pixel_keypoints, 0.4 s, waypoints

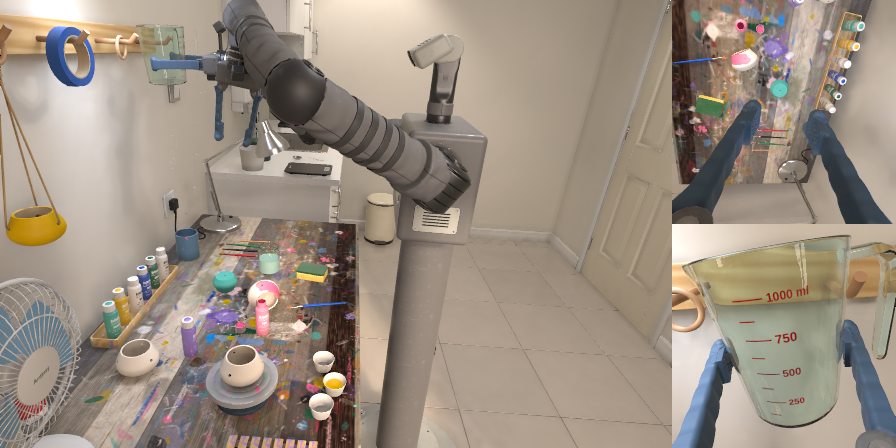R -474 -454 1143, -100 -5 2, 4 -48 88, 114. L -243 -207 972, -22 89 41, -98 -21 -6, 50. Camera 714, 5 -92 -39

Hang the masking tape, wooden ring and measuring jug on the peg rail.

R362263509311268516328253502 L403292501383364501412374501
